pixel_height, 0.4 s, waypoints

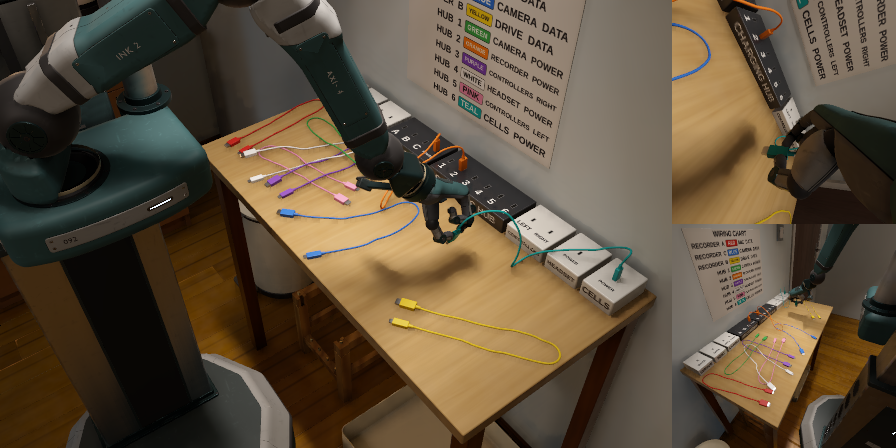R 171 811 822, 26 91 -33, 80 0 61, 5, tips 18 33 107, 18 61 108, 6 45 62. Base. Camera 897, -3 68 73, 100 5 0

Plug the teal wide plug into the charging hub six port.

R456237085500500500495t500505497i501495498m501499500 B415500499
